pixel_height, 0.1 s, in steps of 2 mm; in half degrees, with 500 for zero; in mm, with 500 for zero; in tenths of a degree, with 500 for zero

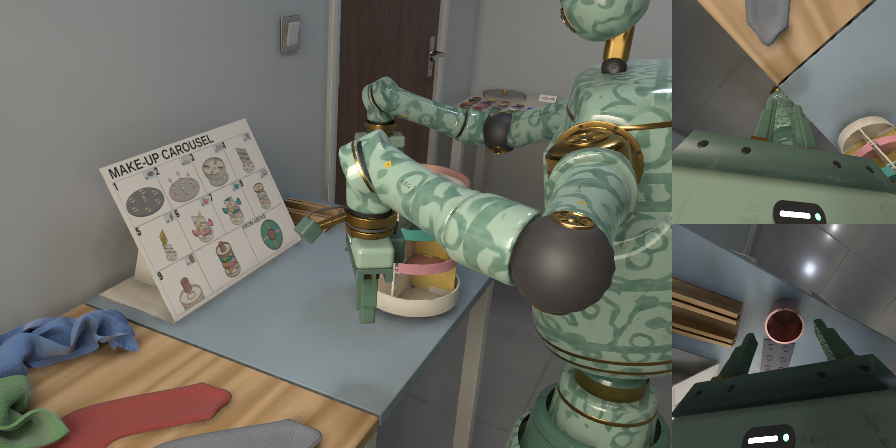R 117 559 1548, 1 100 0, 98 0 17, 80. L 55 477 817, 1 100 5, -11 -5 99, 22. Base. Camera 1440, 1 40 92, 100 -3 0

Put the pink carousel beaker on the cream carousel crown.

R376186436500500500500 L365307481 B500500500
